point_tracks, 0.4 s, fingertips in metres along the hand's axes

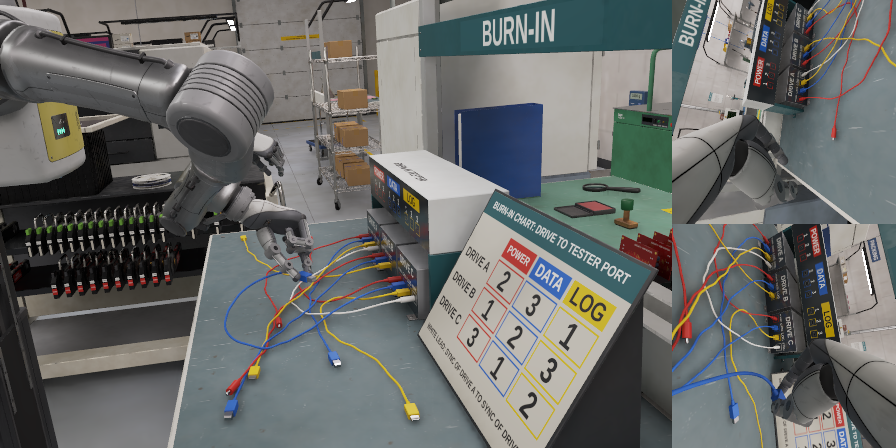R -63 84 1045, 45 87 -21, 74 -23 63, 4, tips 16 36 135, 17 63 136, 7 49 67, -11 47 60. L -184 -153 1722, 33 63 71, -88 -7 47, 15, tips 15 -29 134, 17 -72 135, 7 -47 80, -11 -43 71. Base. Camera 523, -7 -96 -28
0: (271.3, 212.2, 1.071)
1: (294.8, 271.6, 1.038)
2: (305.1, 267.9, 1.053)
3 thumb: (0.016, 0.036, 0.135)
4 index: (0.017, 0.063, 0.136)
5 middle: (0.007, 0.049, 0.067)
6 ring: (-0.011, 0.047, 0.060)
10: (255.7, 141.8, 1.637)
11: (267.9, 171.1, 1.730)
12: (277.7, 171.4, 1.714)
13 thumb: (0.015, -0.029, 0.134)
14 index: (0.017, -0.072, 0.135)
15 middle: (0.007, -0.047, 0.080)
16 ring: (-0.011, -0.043, 0.071)
base: (0.000, 0.000, 0.000)

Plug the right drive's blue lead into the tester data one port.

0: (264.8, 194.3, 1.139)
1: (293.8, 247.3, 1.117)
2: (300.3, 244.3, 1.133)
3 thumb: (0.019, 0.049, 0.131)
4 index: (0.019, 0.050, 0.132)
5 middle: (0.007, 0.049, 0.068)
6 ring: (-0.011, 0.046, 0.060)
10: (255.7, 141.7, 1.638)
11: (268.0, 171.1, 1.731)
12: (277.8, 171.3, 1.714)
14 index: (0.016, -0.073, 0.135)
16 ring: (-0.011, -0.043, 0.070)
